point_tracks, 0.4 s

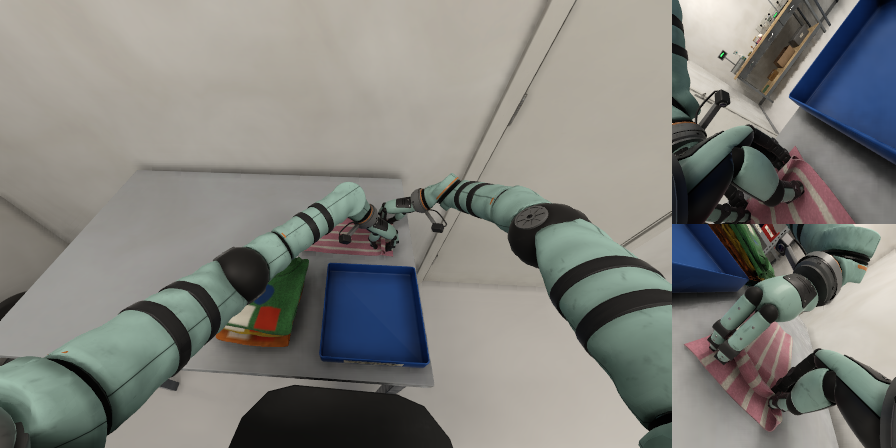R 148 -6 750, -19 50 85, -96 -27 -5, 0, tips 13 33 105, 18 44 106, 3 40 106. L 130 64 703, 5 59 81, -99 -7 11, 18, tips 12 -21 104, 18 -52 105, 4 -51 105. Base. Camera 595, -1 -64 -77
0: (400.9, 197.4, 0.649)
1: (387.6, 221.8, 0.751)
2: (381.3, 220.0, 0.750)
3: (0.013, 0.033, 0.105)
4: (0.018, 0.044, 0.106)
5: (0.003, 0.040, 0.106)
10: (386.1, 220.3, 0.607)
11: (374.5, 245.4, 0.706)
12: (388.2, 246.4, 0.701)
13: (0.012, -0.021, 0.104)
14: (0.018, -0.052, 0.105)
15: (0.004, -0.051, 0.105)
base: (0.000, 0.000, 0.000)

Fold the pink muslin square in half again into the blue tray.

0: (401.0, 197.4, 0.649)
1: (387.7, 221.8, 0.751)
2: (381.3, 220.0, 0.750)
3: (0.014, 0.043, 0.102)
4: (0.017, 0.036, 0.104)
5: (0.004, 0.036, 0.104)
10: (383.4, 220.7, 0.609)
11: (375.0, 245.9, 0.707)
12: (383.7, 246.5, 0.704)
13: (0.013, -0.027, 0.104)
14: (0.018, -0.043, 0.106)
15: (0.004, -0.043, 0.105)
